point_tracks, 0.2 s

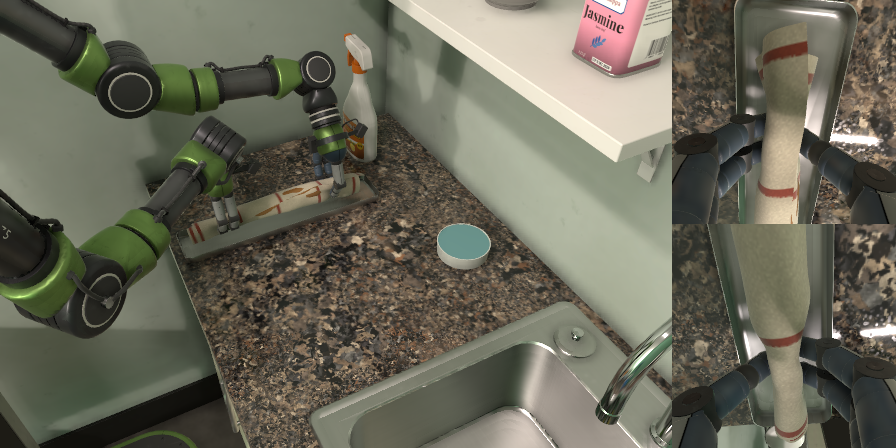R -219 -6 1193, 3 74 67, 43 60 -67, 11, tips 0 -14 146, 12 14 147, -12 14 147. L -11 -77 1265, 2 74 68, 43 60 -67, 9, tips 0 14 146, 12 -12 147, -12 -13 146. Camera 837, -3 -74 -67
0: (213.3, 171.2, 1.112)
1: (220.7, 215.3, 1.204)
2: (225.5, 224.7, 1.183)
3: (0.000, -0.014, 0.146)
4: (0.012, 0.014, 0.147)
5: (-0.012, 0.014, 0.147)
10: (328.2, 137.6, 1.184)
11: (332.9, 189.7, 1.255)
12: (327.0, 181.8, 1.274)
13: (0.000, 0.014, 0.146)
14: (0.012, -0.012, 0.147)
15: (-0.012, -0.013, 0.146)

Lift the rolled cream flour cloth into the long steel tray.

0: (214.6, 177.7, 1.122)
1: (222.1, 221.1, 1.213)
2: (226.7, 230.1, 1.193)
3: (0.000, -0.013, 0.146)
4: (0.012, 0.013, 0.146)
5: (-0.012, 0.013, 0.146)
10: (328.6, 143.7, 1.194)
11: (333.2, 194.9, 1.265)
12: (327.5, 187.3, 1.284)
13: (0.000, 0.013, 0.145)
14: (0.012, -0.010, 0.146)
15: (-0.012, -0.012, 0.146)
